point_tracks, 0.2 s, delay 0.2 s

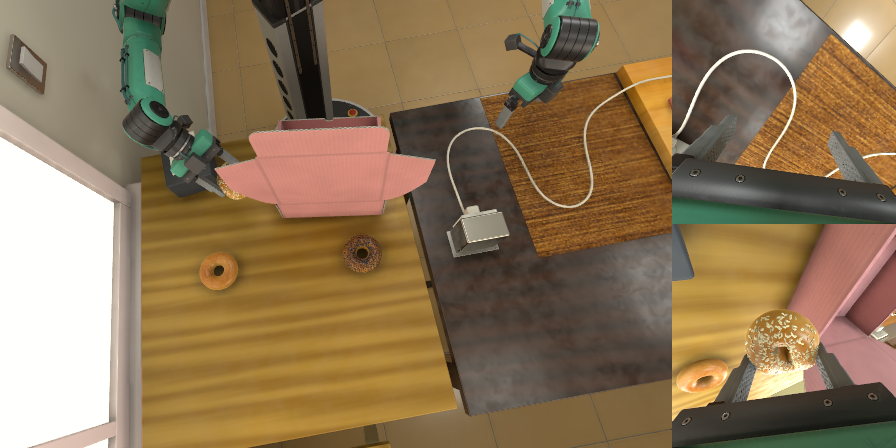R -248 -102 856, 63 50 60, 73 -64 -25, 68. L 436 -273 861, 5 31 95, 81 -57 14, 110. Base. Camera 1782, -5 -31 -95
0: (185.3, 148.3, 0.784)
1: (217.8, 191.9, 0.867)
2: (242.4, 167.2, 0.845)
10: (543.8, 72.2, 0.747)
11: (538.7, 93.8, 0.871)
12: (498.2, 122.3, 0.852)
base: (0.000, 0.000, 0.000)

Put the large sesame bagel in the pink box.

0: (238.3, 135.9, 0.789)
1: (265.8, 183.2, 0.861)
2: (290.3, 155.5, 0.855)
10: (544.2, 72.4, 0.748)
11: (539.0, 94.1, 0.871)
12: (498.6, 122.5, 0.852)
